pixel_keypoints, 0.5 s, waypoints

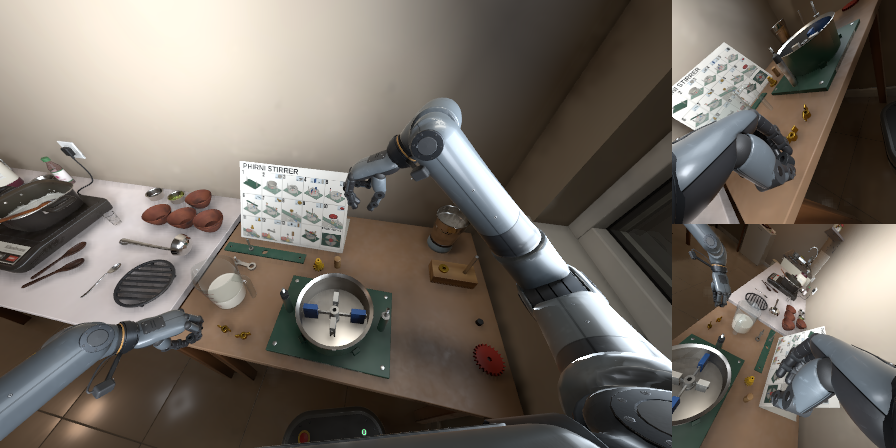R 64 -49 530, 0 69 72, -93 -26 25, 19, tips 17 29 124, 25 65 125, 6 65 125, -13 40 67. L -391 307 599, 4 66 75, -72 54 -43, 13, tips 17 -33 123, 25 -61 125, 6 -63 124, -14 -42 56. Base. Head -4 46. Camera 701, 0 -69 -72

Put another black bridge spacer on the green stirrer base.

R531399498536472497517465500t500500499i500500500m500500500r500500500 L314673429342697444350688436t502490497i500506498m500505498r500500500 B500500500
